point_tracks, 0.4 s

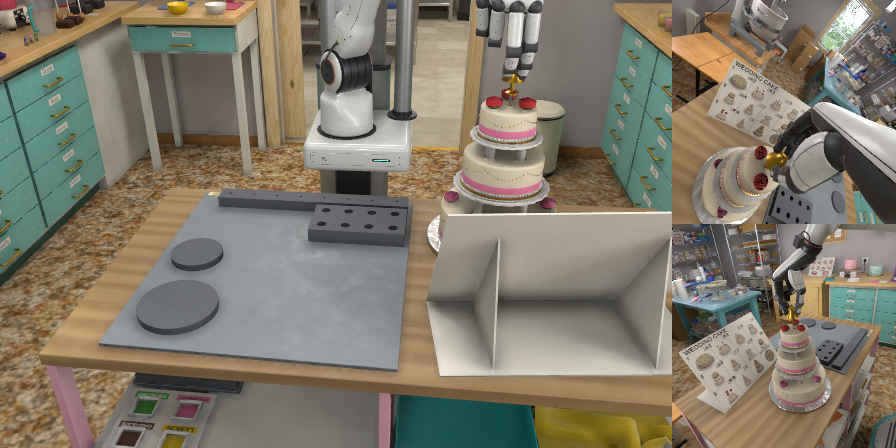R 322 -288 1132, 2 85 53, -16 53 -83, 20, tips 21 43 177, 34 85 179, 9 85 178, -15 61 80, -31 59 72. Base. Camera 694, -2 -87 -50
0: (523.0, -6.3, 1.068)
1: (512.9, 59.7, 1.149)
2: (514.7, 66.7, 1.115)
3: (0.021, 0.043, 0.177)
4: (0.034, 0.085, 0.179)
5: (0.009, 0.085, 0.178)
6: (-0.015, 0.061, 0.080)
7: (-0.031, 0.059, 0.072)
base: (0.000, 0.000, 0.000)

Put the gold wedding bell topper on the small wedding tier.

0: (522.3, 0.1, 1.073)
1: (512.6, 66.5, 1.148)
2: (513.7, 71.0, 1.127)
3: (0.024, 0.054, 0.174)
4: (0.032, 0.077, 0.176)
5: (0.009, 0.082, 0.177)
6: (-0.015, 0.061, 0.079)
7: (-0.030, 0.059, 0.073)
